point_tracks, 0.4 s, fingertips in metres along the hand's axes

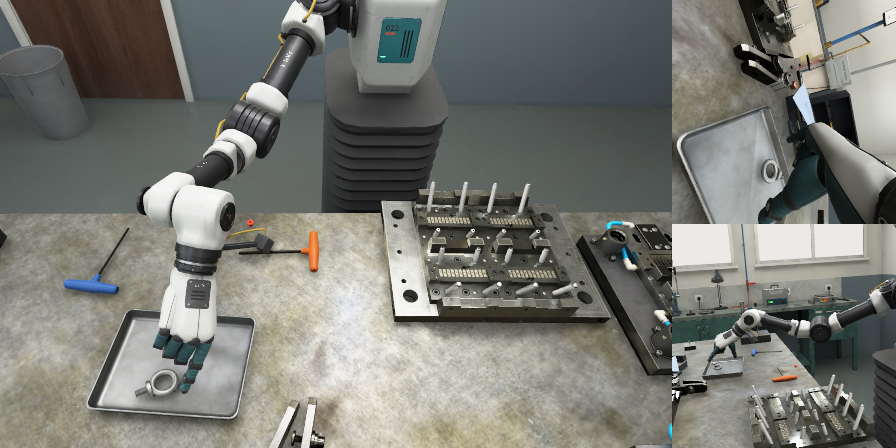R -239 197 642, -49 72 49, 34 67 -66, 71, tips 15 -11 123, 15 105 124, 7 44 74, -10 40 66, -21 39 59. Camera 686, 5 -66 -75
0: (207.5, 301.2, 0.584)
1: (178.4, 325.4, 0.672)
2: (183.8, 376.8, 0.612)
3 thumb: (0.015, -0.011, 0.123)
4 index: (0.015, 0.105, 0.124)
5 middle: (0.007, 0.044, 0.074)
6 ring: (-0.010, 0.040, 0.066)
7 little: (-0.021, 0.039, 0.059)

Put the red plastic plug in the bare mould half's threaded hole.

0: (208.8, 290.3, 0.591)
1: (179.4, 321.9, 0.671)
2: (188.5, 362.4, 0.624)
3 thumb: (0.015, 0.001, 0.124)
4 index: (0.015, 0.092, 0.124)
6 ring: (-0.010, 0.040, 0.065)
